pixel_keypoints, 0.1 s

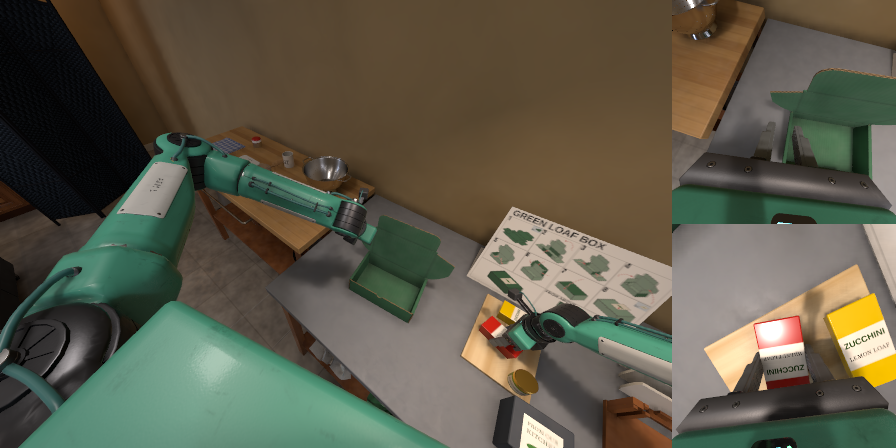R 507 345 689, -11 56 82, 86 -36 37, 57. L 79 33 722, 23 21 95, 85 44 -31, 26. Base. Head 24 45. Camera 774, 0 -70 -71

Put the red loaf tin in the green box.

R695655498656675501669657496 L518502500529518500517509500 B500500500
